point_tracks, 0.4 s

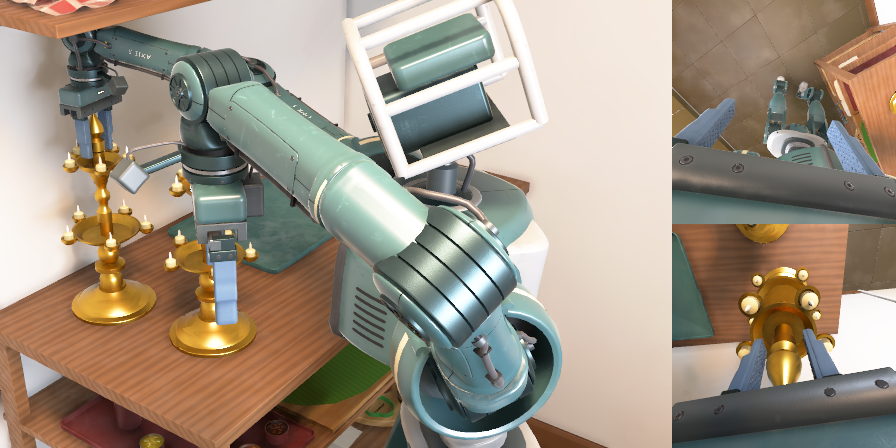R -436 -141 1571, -2 90 44, -44 39 -81, 44. L -119 59 889, -2 89 45, -20 -44 87, 110. Base. Camera 921, 2 -89 -45
0: (88.4, 81.7, 1.518)
1: (107.3, 140.0, 1.597)
2: (83.7, 151.3, 1.545)
10: (214.8, 172.7, 0.835)
11: (214.6, 250.1, 0.946)
12: (225.7, 313.5, 0.832)
base: (0.000, 0.000, 0.000)

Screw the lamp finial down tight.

0: (88.9, 81.7, 1.518)
1: (103.4, 142.2, 1.587)
2: (88.9, 149.1, 1.555)
10: (214.7, 172.7, 0.835)
11: (214.6, 250.1, 0.946)
12: (225.6, 313.5, 0.832)
